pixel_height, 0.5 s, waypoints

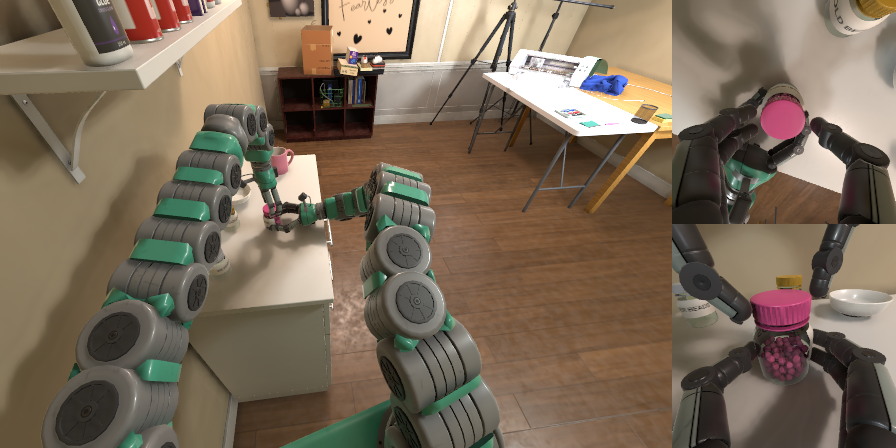R -209 644 707, -98 17 -8, -8 0 100, 52, tips 0 -35 145, 12 34 146, -12 34 146. L -215 583 708, 0 100 0, -52 0 86, 58, tips 0 38 145, 12 -38 147, -12 -37 146. Camera 677, 0 68 73, 100 0 0

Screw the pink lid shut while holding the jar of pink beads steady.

R274215036500500500485t500536486i500472493m500472493 L274184153529500499518t500509500i500492500m500491500
